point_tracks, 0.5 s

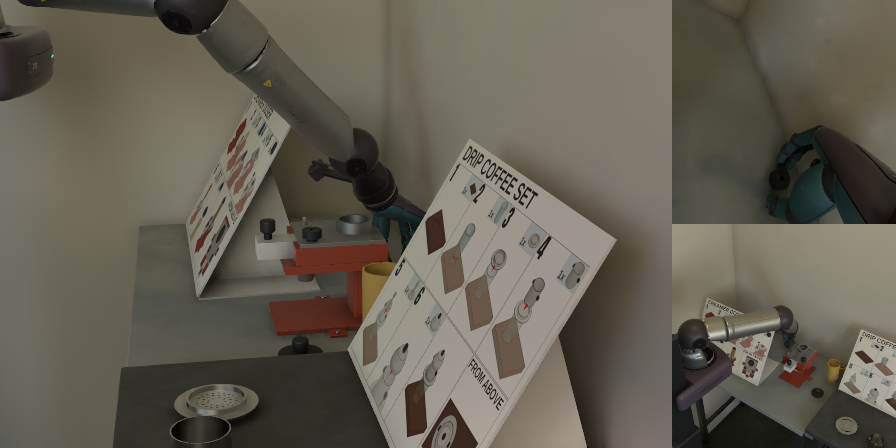R 103 69 1686, 6 97 23, 66 -21 72, 38, tips 15 20 124, 24 73 125, 7 73 125, -10 40 66, -21 39 59. Base. Camera 509, -1 -96 -28
0: (394.2, 193.2, 1.659)
1: (386.9, 269.5, 1.665)
2: (408.7, 260.8, 1.707)
3: (0.015, 0.020, 0.124)
4: (0.024, 0.073, 0.125)
5: (0.007, 0.073, 0.125)
6: (-0.010, 0.040, 0.066)
7: (-0.021, 0.039, 0.059)
base: (0.000, 0.000, 0.000)

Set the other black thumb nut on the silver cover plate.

0: (394.2, 192.5, 1.659)
1: (389.6, 267.7, 1.670)
2: (406.1, 261.1, 1.702)
3: (0.015, 0.027, 0.124)
4: (0.024, 0.066, 0.125)
5: (0.007, 0.064, 0.125)
6: (-0.010, 0.041, 0.066)
7: (-0.021, 0.039, 0.060)
